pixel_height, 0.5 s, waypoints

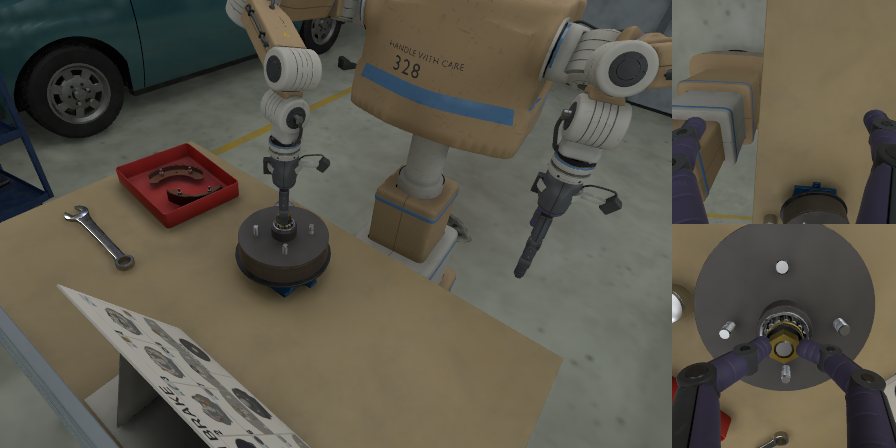R -61 584 701, 0 100 0, 6 0 -100, 18, tips 0 -18 146, 0 17 146. L 378 487 546, -1 100 1, -48 0 -88, 126, tips 0 75 146, 0 -74 146. Base. Camera 744, 5 65 76, 100 -8 0

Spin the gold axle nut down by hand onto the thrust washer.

R283212160500523500499t500498500i500501500 L528242257500500500500t500500500i500501501 B500500500
